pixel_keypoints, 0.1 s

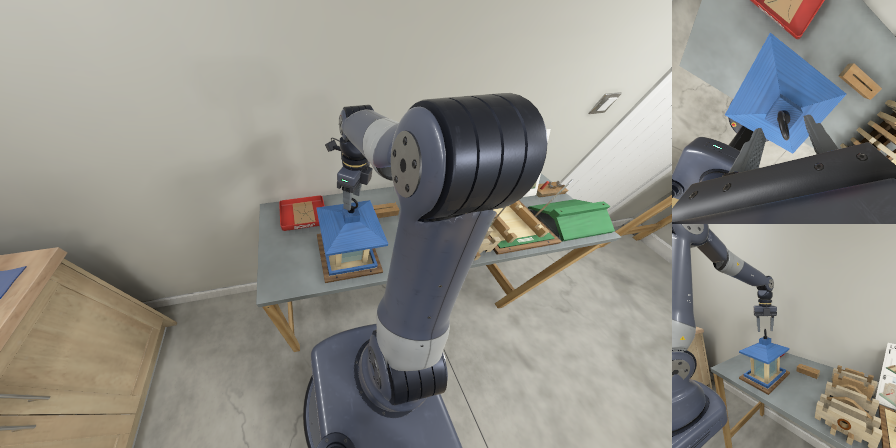R 48 -75 660, 0 65 76, 46 -68 57, 57. Base. Head -12 50. Camera 756, 0 -64 -77

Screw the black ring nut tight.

R519392443508467433524431469 B500500500 E500500
